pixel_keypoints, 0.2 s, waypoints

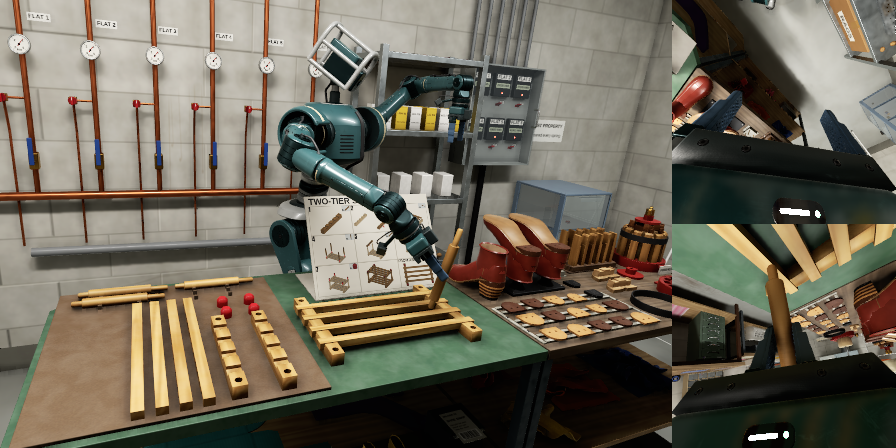R 258 119 1127, 63 76 18, 7 -29 96, 24. L 468 -335 1806, -7 96 28, 52 -21 83, 110. Base. Camera 578, 7 -96 -28

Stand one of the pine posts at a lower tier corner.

R592525499627577501626573482 L622324500
